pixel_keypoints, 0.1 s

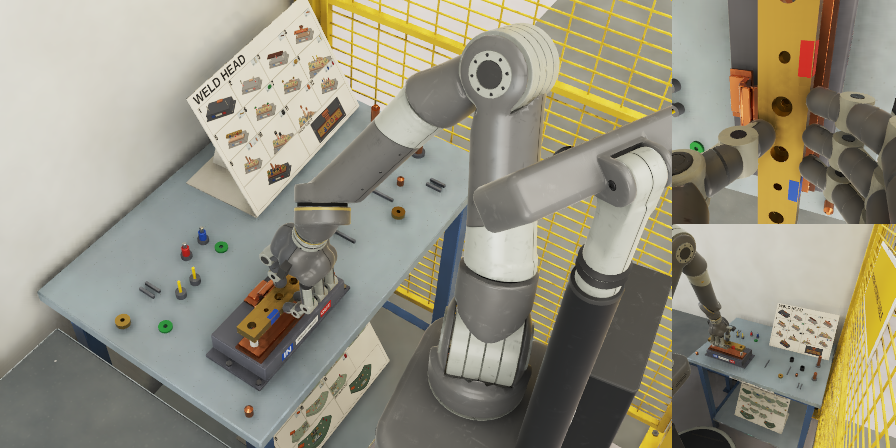R -85 112 1640, -23 51 83, 78 60 -16, 20, tips 0 -19 176, 30 25 178, 0 25 178, -30 25 178. Camera 1446, 0 -66 -75

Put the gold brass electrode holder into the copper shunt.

R467541499448583498458595500t500527486i500486496m500485495r500485495
